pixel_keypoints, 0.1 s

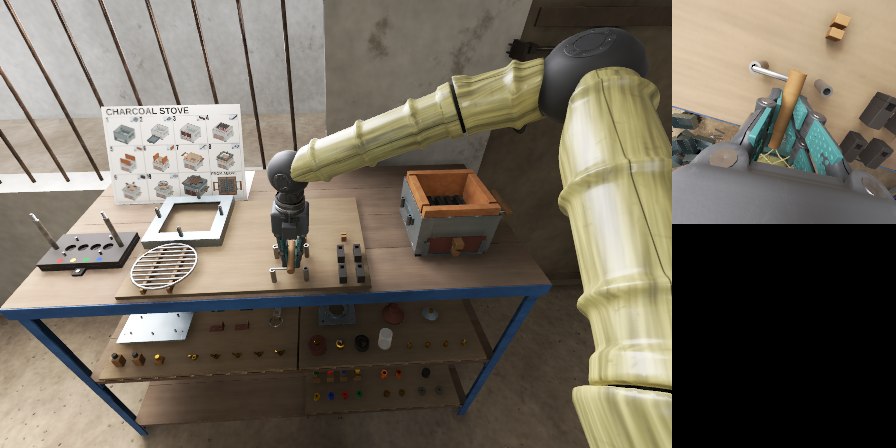R -108 77 789, -7 78 62, 100 1 9, 16. Base. Head -9 39. Camera 618, 0 -77 -64

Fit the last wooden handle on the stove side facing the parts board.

R454484493450543495458542493 B500500500 E501500
